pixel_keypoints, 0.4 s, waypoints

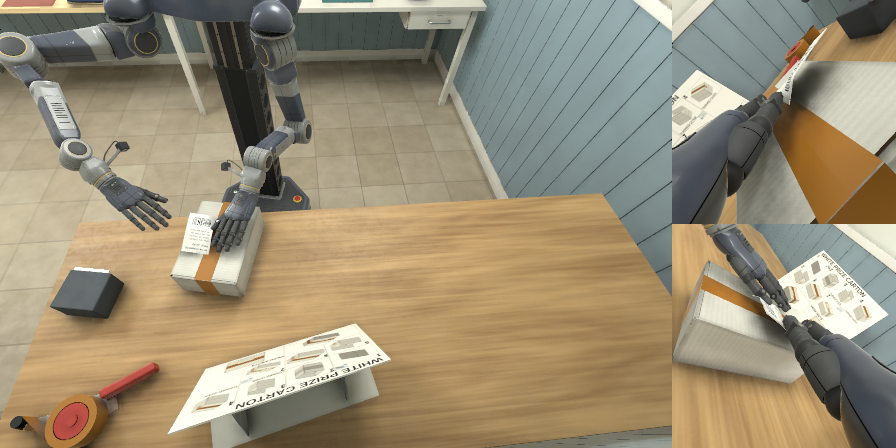R -547 -26 961, 20 65 73, 82 29 -48, 30, tips 55 104 74, 27 143 97, 4 154 102, -18 145 98, -40 123 85. L -303 28 1005, -8 80 60, 36 -54 76, 30, tips 54 -104 75, 27 -146 95, 5 -153 102, -18 -145 98, -40 -124 84. Base. Camera 1745, 3 -54 -84

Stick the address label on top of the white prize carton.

R289441500313483498320488502t500500500i500500499m500500500r500500500l500500500 L397461498406503495399515502t500500500i500500500m500500500r500501500l500500500
